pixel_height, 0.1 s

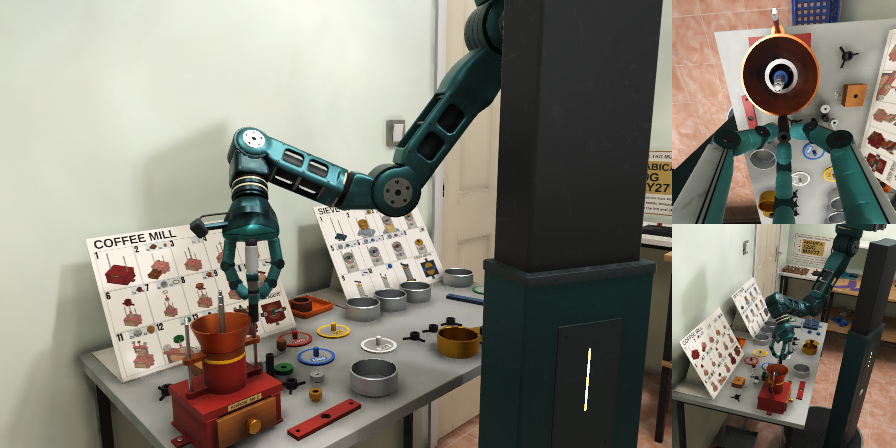R -141 267 845, 0 100 0, -14 0 99, 16, tips 0 -17 152, 15 9 152, -13 7 152. Base. Camera 481, 0 18 98, 100 2 0

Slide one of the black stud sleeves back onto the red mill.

R254278233500512500511t500494500i505503500m494504500 B500500500
